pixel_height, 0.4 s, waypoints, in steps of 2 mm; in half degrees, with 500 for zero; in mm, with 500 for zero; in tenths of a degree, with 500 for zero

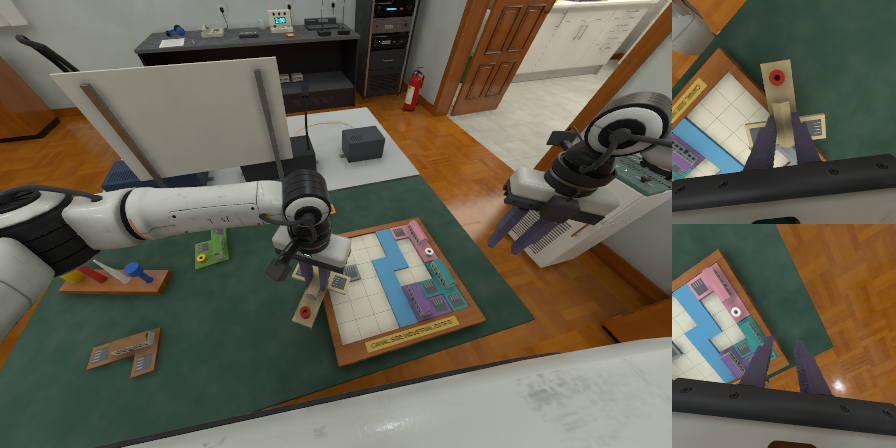R 357 394 268, 0 100 0, 92 0 -39, 34. L -42 472 218, -1 100 -1, -95 0 32, 23. Base. Camera 1342, 0 77 63, 100 0 0

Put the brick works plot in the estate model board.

R504243474500500500500 L348276435500571499477
